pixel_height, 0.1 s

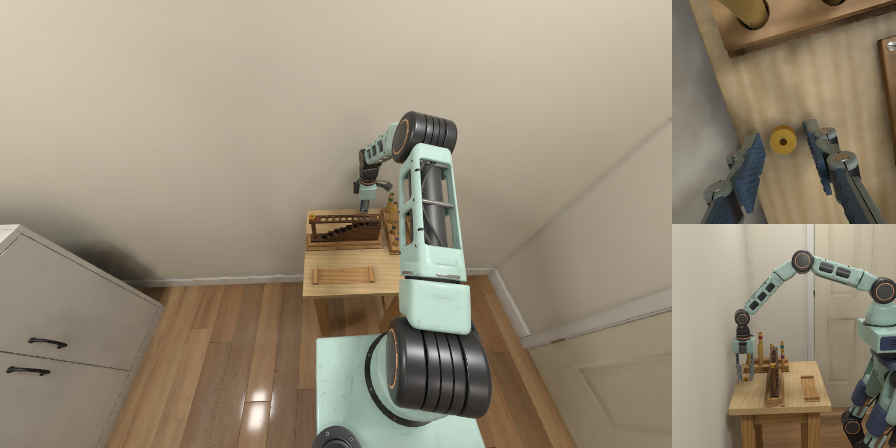R 120 736 651, 1 100 1, 3 1 -100, 41. Base. Camera 761, 0 78 62, 100 0 0

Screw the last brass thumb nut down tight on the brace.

R362211025500500500477 B500500500
